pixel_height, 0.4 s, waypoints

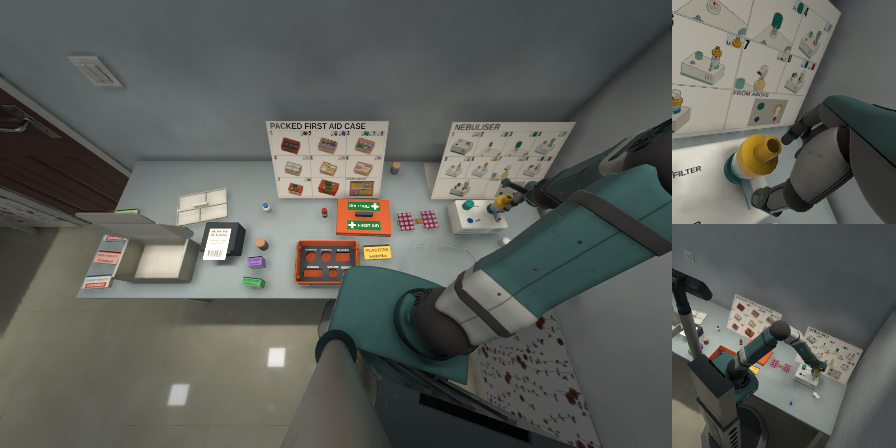R 593 666 370, -1 100 2, 77 0 63, 41, tips 16 8 124, 15 85 126, 6 44 75. Base. Camera 822, 0 92 40, 100 0 0

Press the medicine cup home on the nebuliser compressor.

R512207155507515505501t499499500i500501500m500500500 B500500500
